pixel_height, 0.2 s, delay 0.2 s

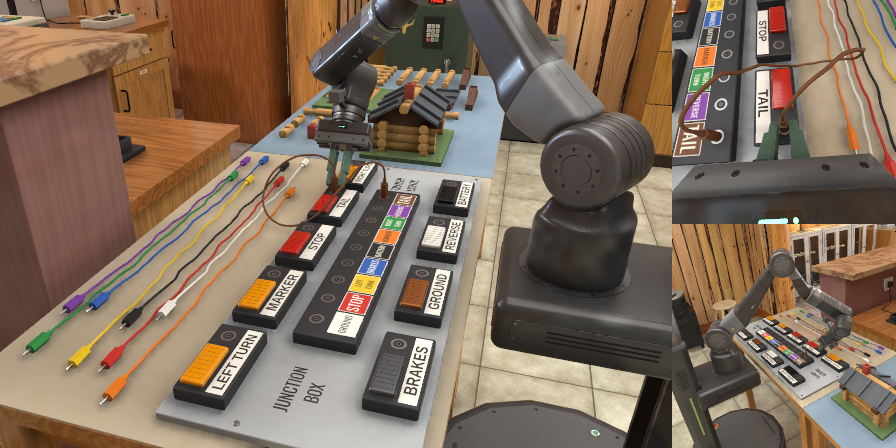R 0 479 1100, -18 76 -62, -96 0 29, 13. Base. Camera 532, 0 46 89, 100 0 0

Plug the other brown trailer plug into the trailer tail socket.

R335179055500500501515 B500500500
